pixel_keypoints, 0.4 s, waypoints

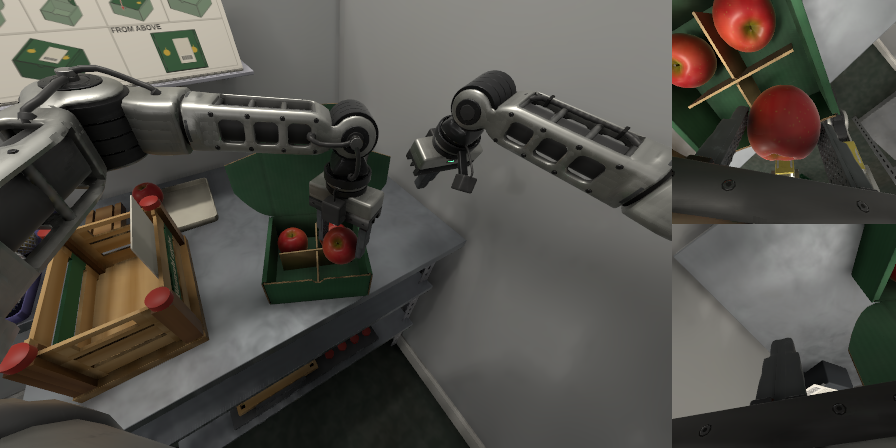R 182 -90 539, -9 37 92, -97 20 -17, 0. L 10 32 471, -5 75 66, 85 38 -37, 69. Base. Head 13 46. Camera 498, 0 -70 -72

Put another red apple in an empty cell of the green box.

R612380500589435501579438499 L508475587521559576487532570 B500500500
